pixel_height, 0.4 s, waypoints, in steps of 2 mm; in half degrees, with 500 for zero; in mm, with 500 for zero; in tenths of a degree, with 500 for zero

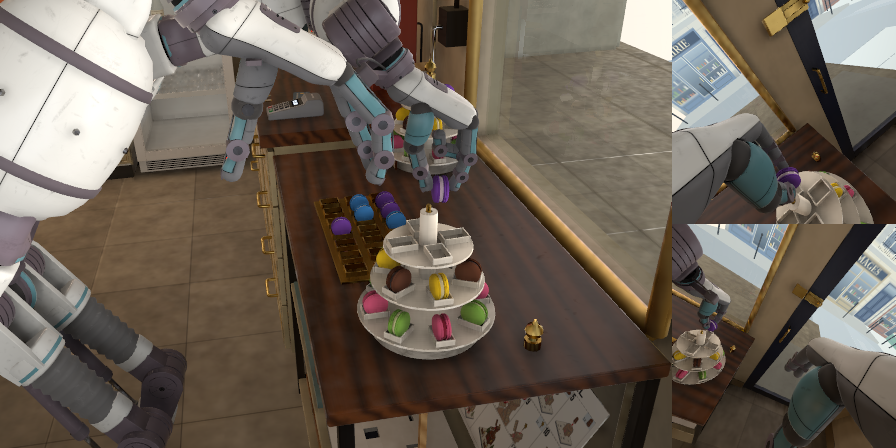R -43 261 617, -1 100 0, 100 1 3, 119, tips 21 -14 152, 30 130 154, 6 130 155. L 143 417 908, 0 100 0, -100 0 -2, 8, tips 21 -37 154, 24 -77 155, 9 -55 82. Base. Camera 1563, -2 47 88, 100 4 0

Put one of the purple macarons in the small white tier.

R303161651500501499500t500500500i500500500m500500500 L440221544500475500492t501493498i501506499m500500500 B500500500
